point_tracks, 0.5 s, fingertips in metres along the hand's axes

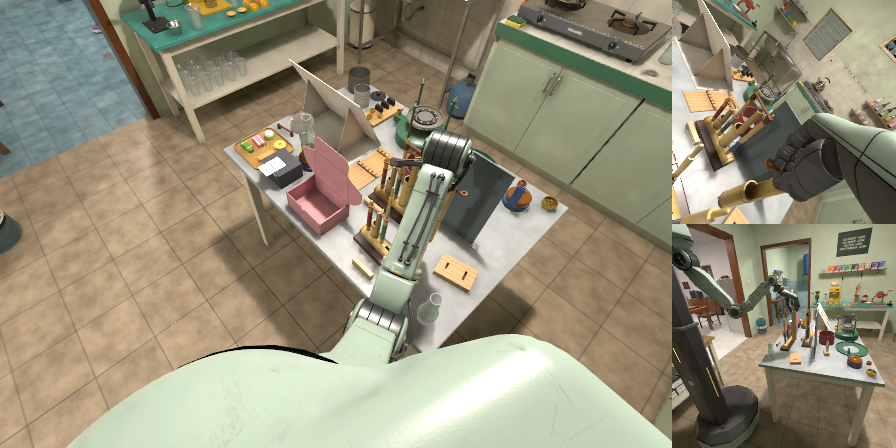R 268 -97 826, 19 57 80, 39 -79 47, 3, tips 19 44 148, 31 65 150, 8 67 149, -13 52 68. Base. Head -39 55. Camera 974, 0 -57 -82
0: (445.4, 148.6, 0.730)
1: (440.5, 187.6, 0.821)
2: (442.6, 181.0, 0.831)
3 thumb: (0.019, 0.044, 0.148)
4 index: (0.031, 0.065, 0.150)
5 middle: (0.008, 0.067, 0.149)
6 ring: (-0.013, 0.052, 0.068)
base: (0.000, 0.000, 0.000)
head: (-0.680, 0.961)

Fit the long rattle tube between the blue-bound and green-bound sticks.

0: (429.3, 133.1, 0.740)
1: (425.1, 174.9, 0.827)
2: (429.7, 170.4, 0.835)
3 thumb: (0.022, 0.064, 0.141)
4 index: (0.029, 0.056, 0.146)
5 middle: (0.008, 0.059, 0.145)
